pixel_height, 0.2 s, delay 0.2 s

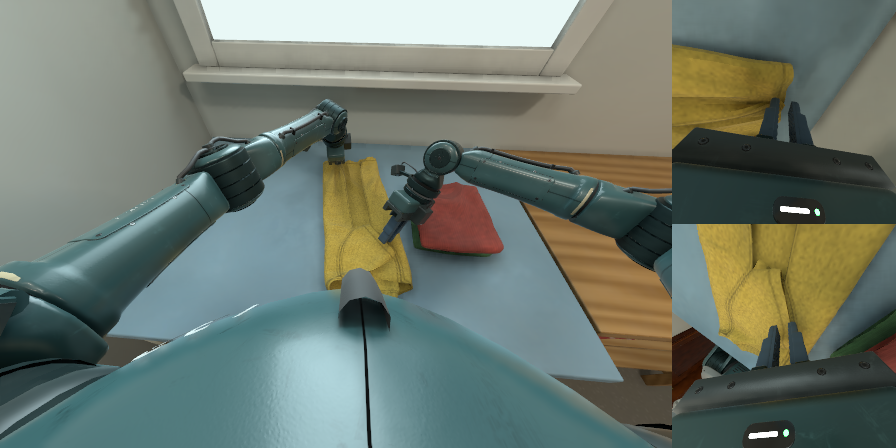R 122 439 305, -39 89 -25, 74 46 49, 13. L 5 441 616, 8 88 47, -7 -47 88, 15. Base. Head 5 52. Camera 474, 0 79 62, 100 0 0

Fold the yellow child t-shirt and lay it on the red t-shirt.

R388235034505500493500 L336156034505499500504 B500500500
